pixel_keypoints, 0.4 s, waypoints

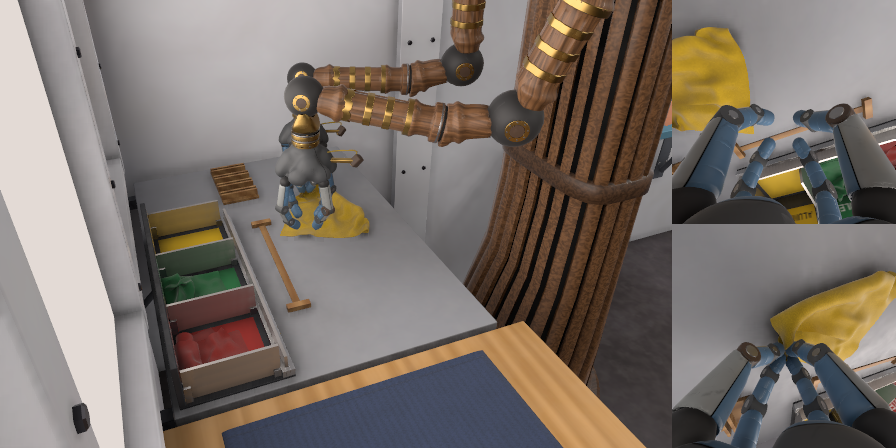R -86 -107 1570, 1 98 21, -42 19 -89, 8, tips 0 -12 180, 14 1 182, 1 15 181, -9 -1 179. L -65 -17 1300, -1 85 53, 67 40 -62, 45, tips 0 32 178, 32 0 179, 0 -33 179, -33 0 179. Base. Camera 794, -2 -84 -54

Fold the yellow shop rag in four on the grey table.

R467374500469439498466441502t500515491i475498485m499478487r518500489 L450407560463483556446465559i500500500m500500500r500500500 B500500500
